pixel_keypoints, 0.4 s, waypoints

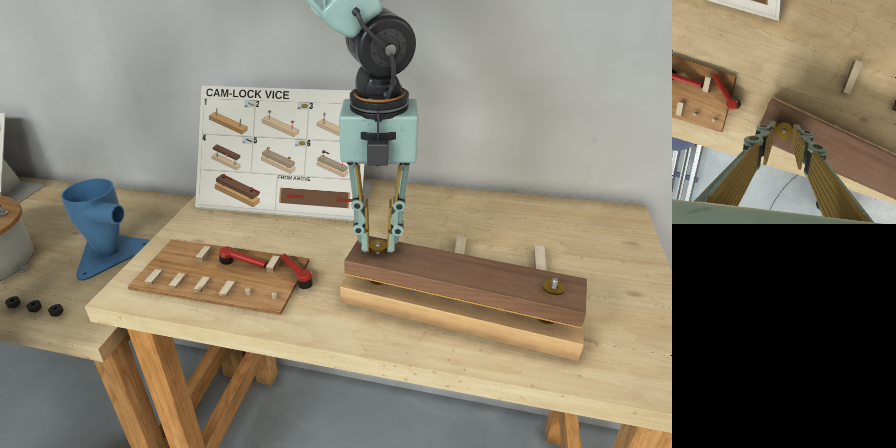R 75 21 929, 4 84 55, 99 2 -10, 32. Camera 1490, -4 -84 -55

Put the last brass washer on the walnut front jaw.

R541432504529520503553521504
